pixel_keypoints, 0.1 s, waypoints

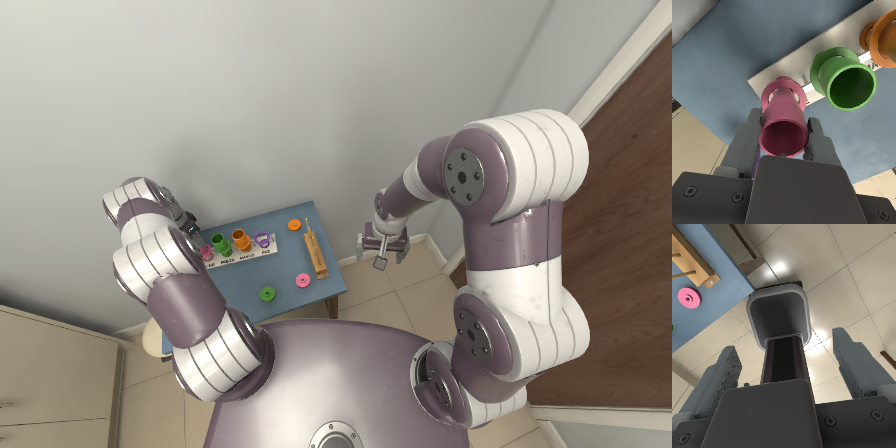R 114 85 695, 0 56 83, 100 7 -5, 94. L -491 60 908, 0 57 82, 90 36 -25, 44. Base. Camera 913, 0 -56 -83

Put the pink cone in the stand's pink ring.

R549510499520544499563549500 L346502526371536522354523525 B500500500
